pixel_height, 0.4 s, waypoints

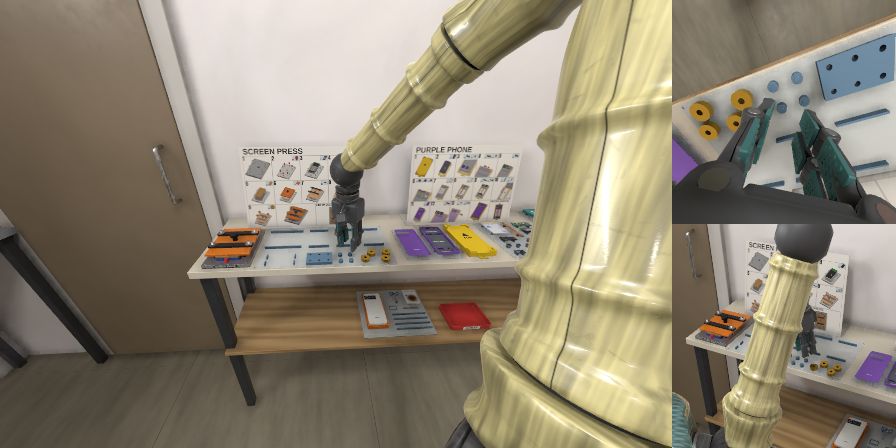R 42 379 591, 6 99 10, -83 0 55, 33. Base. Head -35 28. Camera 432, 0 48 88, 100 0 0

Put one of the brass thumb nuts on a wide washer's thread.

R386244038488459506500 B500500500 E500500
